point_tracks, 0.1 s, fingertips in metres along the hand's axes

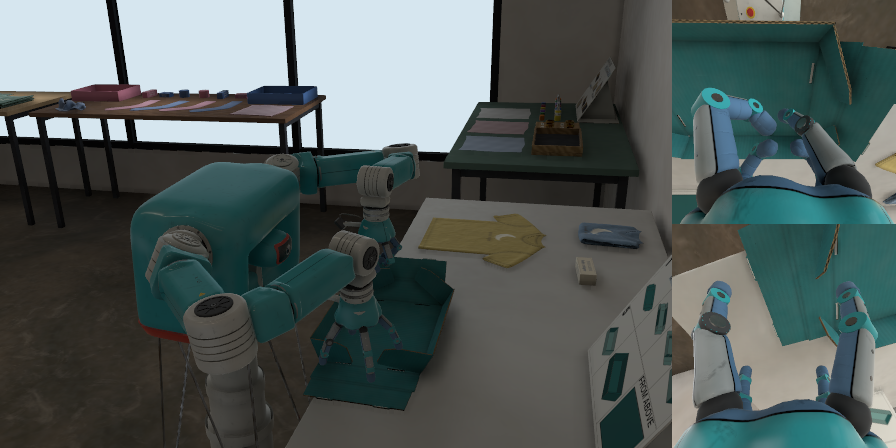R 47 240 1267, 8 89 46, 98 -16 15, 126, tips 0 -73 123, 72 0 123, 0 72 123, -72 0 123. L 97 103 1594, 4 93 36, -47 -30 83, 6, tips 0 0 124, 19 0 91, 0 -19 91, -19 0 91. Base. Camera 781, -4 -93 -35
0: (356.1, 297.2, 1.212)
1: (322.0, 358.2, 1.256)
2: (397.5, 343.4, 1.278)
3 thumb: (0.000, -0.073, 0.123)
4 index: (0.072, 0.000, 0.123)
5 middle: (0.000, 0.072, 0.123)
6 ring: (-0.072, 0.000, 0.123)
10: (375.3, 219.1, 1.550)
11: (373.5, 264.7, 1.604)
12: (379.2, 268.5, 1.583)
13 thumb: (0.000, 0.000, 0.124)
14 index: (0.019, 0.000, 0.091)
15 middle: (0.000, -0.019, 0.091)
16 ring: (-0.019, 0.000, 0.091)
base: (0.000, 0.000, 0.000)

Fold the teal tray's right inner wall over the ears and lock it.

0: (355.8, 303.7, 1.202)
1: (321.6, 364.3, 1.248)
2: (397.8, 349.6, 1.268)
6 ring: (-0.073, 0.000, 0.123)
10: (373.9, 221.6, 1.546)
11: (372.1, 267.3, 1.599)
12: (377.7, 271.2, 1.578)
16 ring: (-0.019, 0.000, 0.092)
